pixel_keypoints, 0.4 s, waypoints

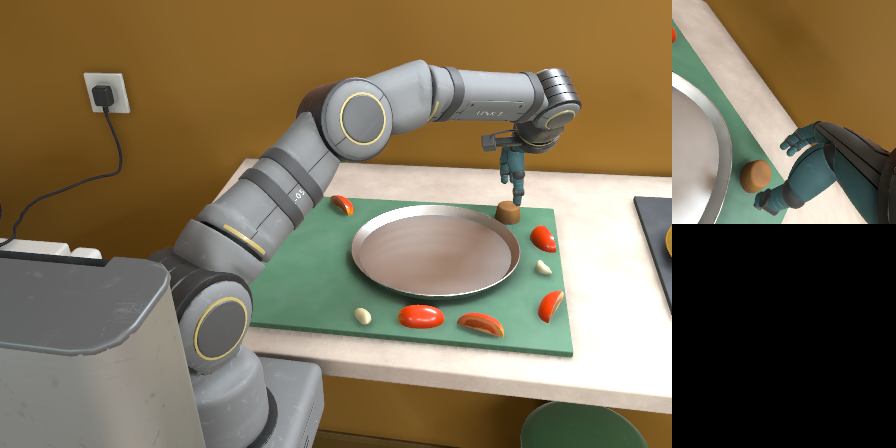R 283 -59 1067, 6 86 51, 1 -52 86, 60, tips 13 3 104, 18 76 106, 3 76 105. Base. Camera 1461, -5 -86 -51

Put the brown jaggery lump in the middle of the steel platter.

R675374519674489525665460512t500509500i500493500m500491500 B500500500
